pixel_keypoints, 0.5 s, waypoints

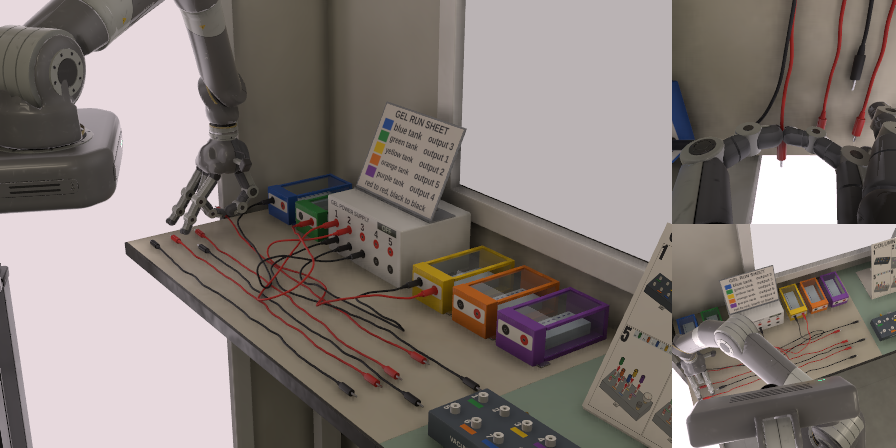R -240 -18 2177, -2 94 34, -84 17 -52, 0, tips 0 -13 158, 30 105 171, 0 8 160, -30 110 169. Base. Camera 1590, -1 -93 -36

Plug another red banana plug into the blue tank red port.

R391403496395482496386483496t500506497i500490505m500490494r500491505 B500500500
